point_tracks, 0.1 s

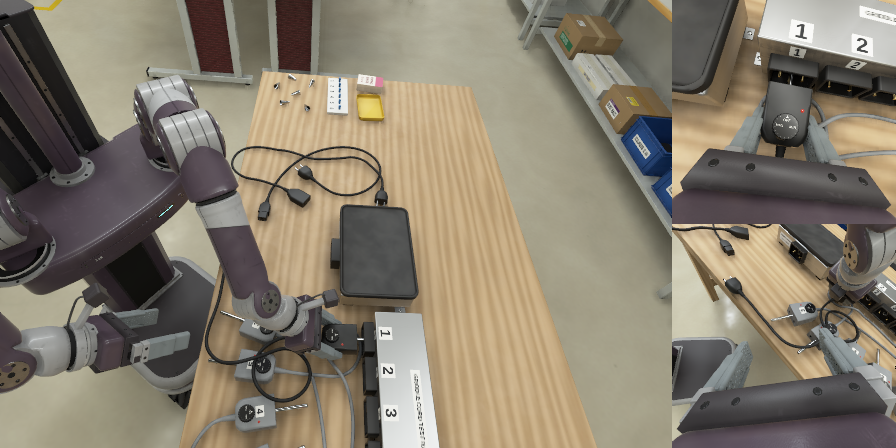R -303 186 682, 58 3 81, 78 25 -57, 94. L -5 237 788, 57 49 66, 0 80 -60, 54. Camera 799, 8 -60 -80
0: (89.8, 342.3, 0.584)
1: (148.1, 315.1, 0.714)
2: (182.0, 341.3, 0.649)
10: (295.2, 319.1, 0.709)
11: (332.3, 356.6, 0.765)
12: (332.6, 321.0, 0.810)

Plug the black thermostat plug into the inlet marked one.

0: (90.4, 342.4, 0.584)
1: (148.5, 315.2, 0.714)
2: (182.5, 341.4, 0.649)
10: (301.6, 319.9, 0.710)
11: (338.4, 354.7, 0.769)
12: (338.3, 323.9, 0.808)
